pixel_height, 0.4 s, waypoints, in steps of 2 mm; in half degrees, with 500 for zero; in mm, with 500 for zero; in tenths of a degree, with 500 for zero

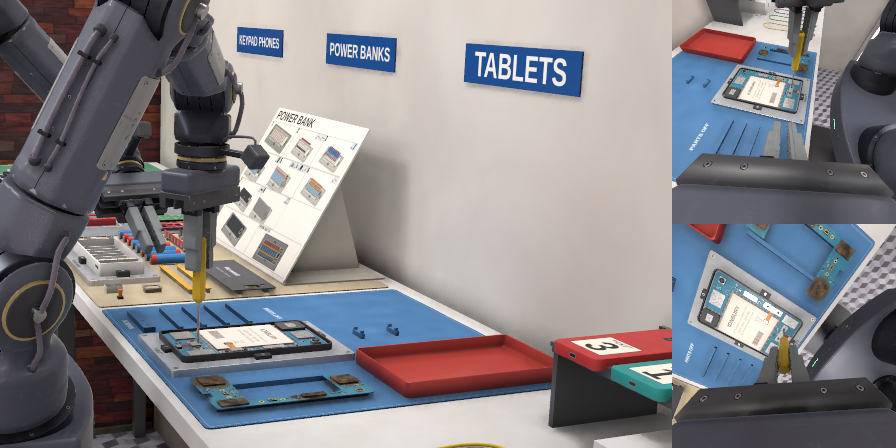R -164 314 1414, -1 100 0, -49 0 -87, 15. L -250 328 1574, 44 63 -64, -83 1 -56, 9. Base. Camera 1301, 1 18 98, 100 -4 0

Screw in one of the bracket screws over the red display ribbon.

R198264490501453500485 L152242486500500500501 B500500500
